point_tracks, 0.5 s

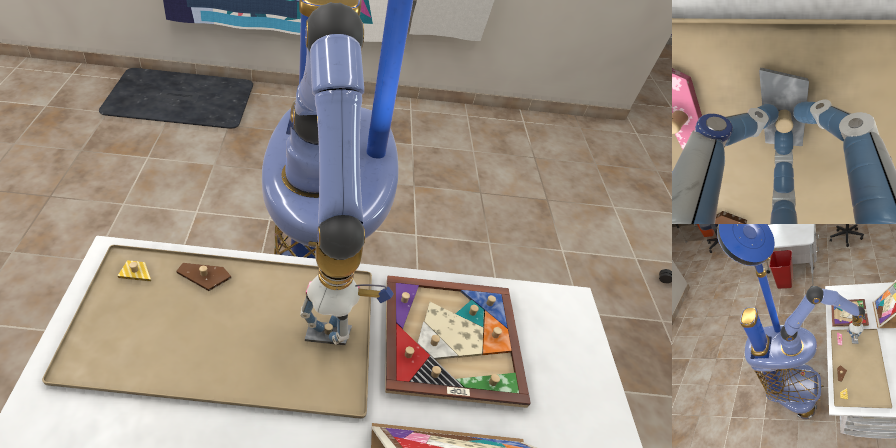R -13 194 995, -8 70 71, -56 56 -61, 17, tips 0 -15 147, 16 9 146, -14 8 147. Base. Camera 1788, 7 -69 -72
0: (333.3, 286.7, 0.910)
1: (333.8, 319.0, 1.007)
2: (322.7, 332.4, 0.984)
3: (0.000, -0.015, 0.147)
4: (0.016, 0.009, 0.146)
5: (-0.014, 0.008, 0.147)
base: (0.000, 0.000, 0.000)

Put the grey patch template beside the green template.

0: (333.3, 287.2, 0.912)
1: (331.3, 322.5, 1.003)
2: (325.3, 329.6, 0.991)
3: (0.000, -0.006, 0.144)
4: (0.008, 0.005, 0.143)
5: (-0.004, 0.002, 0.143)
